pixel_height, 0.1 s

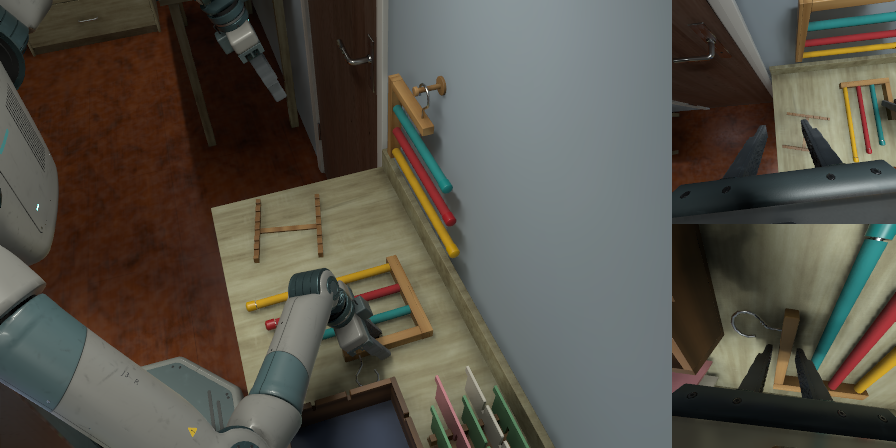R 29 1008 592, 43 89 13, -30 0 96, 40. L -167 670 1009, 32 94 12, 34 1 -94, 60. Base. Camera 1029, -4 74 67, 100 6 0

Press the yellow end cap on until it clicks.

R372337046 L273084360 B500500500
